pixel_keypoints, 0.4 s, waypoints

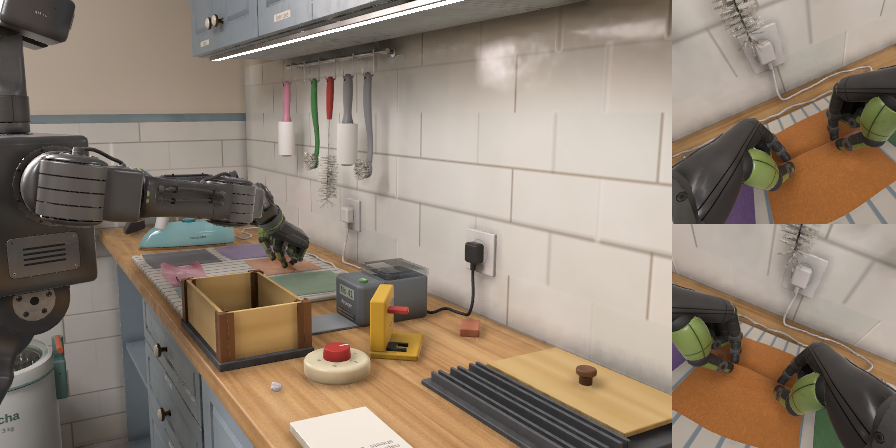R -121 100 1657, -14 88 46, 90 -8 42, 0, tips 16 40 122, 17 55 124, 7 45 63, -10 43 56, -22 42 51. L -159 85 1740, 14 98 -14, -91 7 -42, 0, tips 16 -39 123, 16 -55 124, 6 -45 62, -10 -43 56, -22 -41 51. Base. Camera 406, -1 -99 -17

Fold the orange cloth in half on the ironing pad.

R456488498448551498455550498t500510497i501490496m500499500r500500500l500500500 L434474499436540499443539499t500489496i502511495m500500501r500500500l501501500 B500500500
